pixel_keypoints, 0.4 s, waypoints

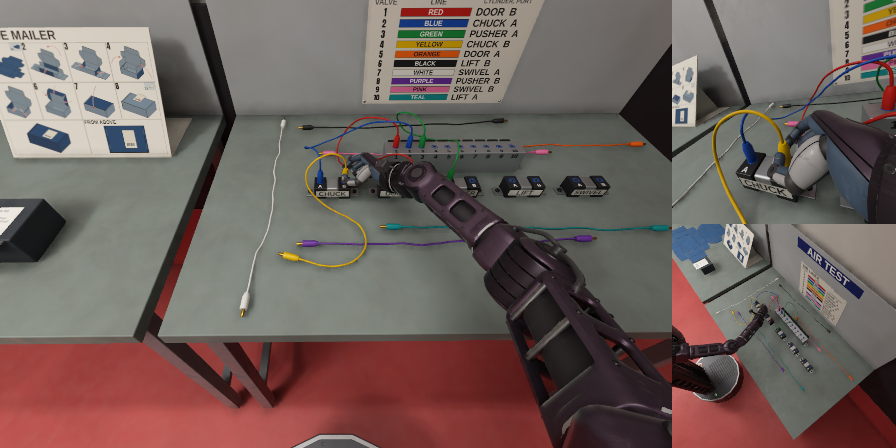R 14 -109 727, -83 32 46, 0 -83 56, 1, tips 19 30 89, 15 50 91, 5 38 52, -9 36 47, -18 35 43. Base. Head 0 50. Camera 534, 0 -64 -76

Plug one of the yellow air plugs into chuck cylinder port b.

R552404512506439514506432509t499518489i505480485m500500500r500500500l501499501 B500500500 E501500
